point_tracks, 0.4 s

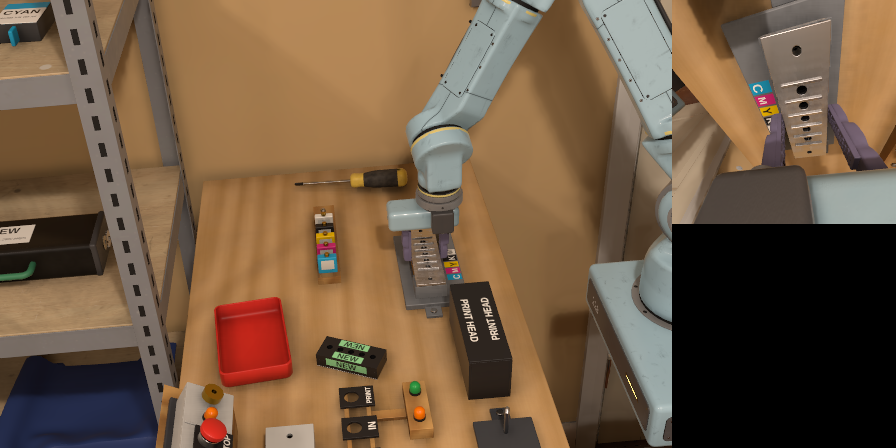R 160 39 1416, 7 82 57, -100 8 0, 43. Base. Camera 1755, -7 -82 -57
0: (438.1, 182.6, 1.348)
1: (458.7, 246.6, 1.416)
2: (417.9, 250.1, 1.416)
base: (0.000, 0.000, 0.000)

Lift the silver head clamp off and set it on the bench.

0: (438.2, 180.4, 1.346)
1: (455.7, 245.0, 1.414)
2: (420.9, 247.8, 1.414)
